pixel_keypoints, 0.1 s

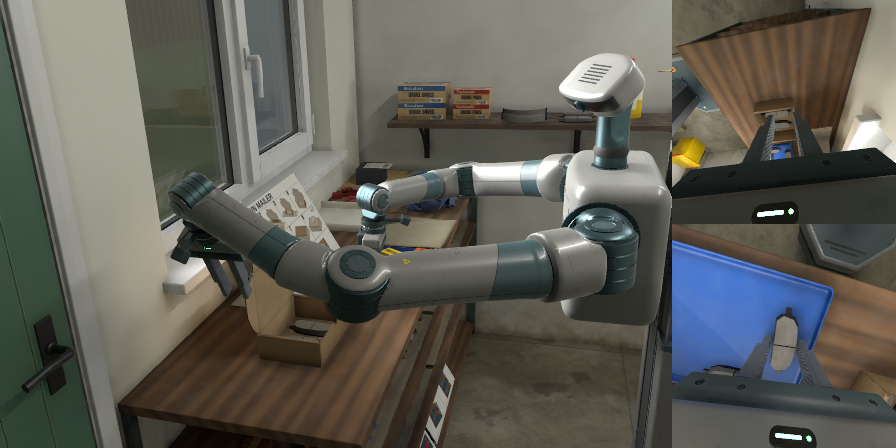R 112 173 1828, 5 94 35, -20 35 -91, 48. L -204 134 1342, 19 70 68, -94 -6 33, 35. Base. Camera 821, -6 -94 -34

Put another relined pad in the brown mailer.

R538534500 L382537500388594500412598500 B500500500
